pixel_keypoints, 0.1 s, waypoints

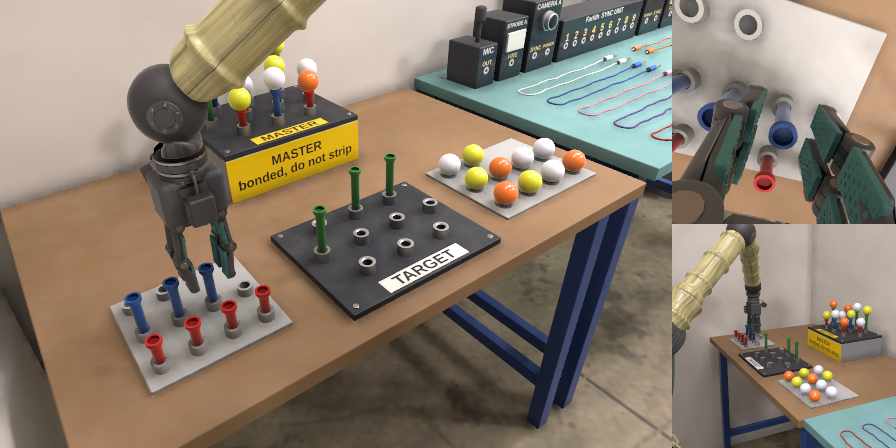R -179 57 713, 4 83 56, 83 -34 45, 39. Camera 514, -4 -83 -56

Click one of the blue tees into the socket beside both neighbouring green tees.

R352449499349575498389551499
